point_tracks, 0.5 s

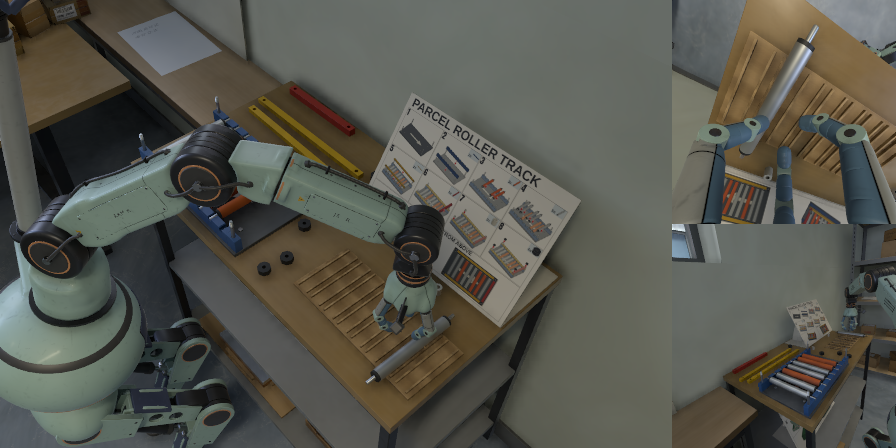R 130 186 1220, -1 67 74, -65 -57 51, 40, tips 0 -28 147, 24 14 147, -24 14 146. Base. Camera 1108, 0 -66 -75
0: (410.6, 284.0, 1.131)
1: (415.9, 333.0, 1.205)
2: (393.5, 312.2, 1.235)
3: (0.000, -0.028, 0.147)
4: (0.024, 0.014, 0.147)
5: (-0.024, 0.014, 0.146)
base: (0.000, 0.000, 0.000)

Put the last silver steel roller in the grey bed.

0: (416.4, 296.5, 1.137)
1: (421.9, 344.5, 1.211)
2: (399.6, 323.5, 1.242)
4: (0.024, 0.015, 0.147)
